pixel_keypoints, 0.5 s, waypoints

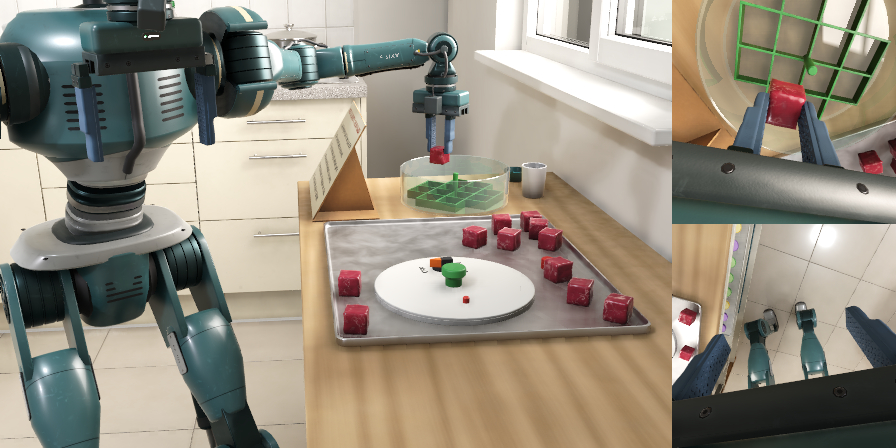R -189 -86 803, 2 95 31, -83 19 -52, 110. L 223 -166 1668, 2 95 31, 82 16 -55, 29. Base. Camera 492, -2 -95 -31

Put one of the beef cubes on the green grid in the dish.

R306196500 L604342511611426512594423510 B500500500
